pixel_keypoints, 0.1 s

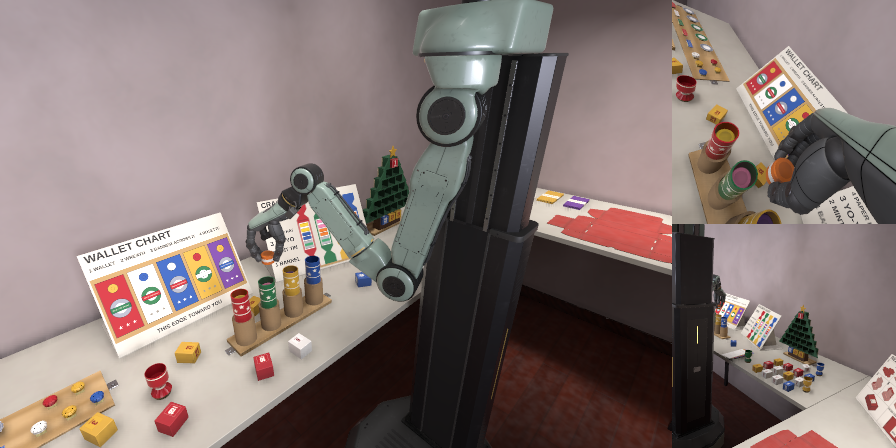R -196 89 1004, 1 91 42, -97 -9 22, 30, tips 19 31 149, 31 80 150, 8 80 150, -14 52 67. Base. Camera 727, -2 -91 -42

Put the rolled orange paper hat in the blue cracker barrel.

R444483529453539529442537526t501509498i499495499m500495498r500499501
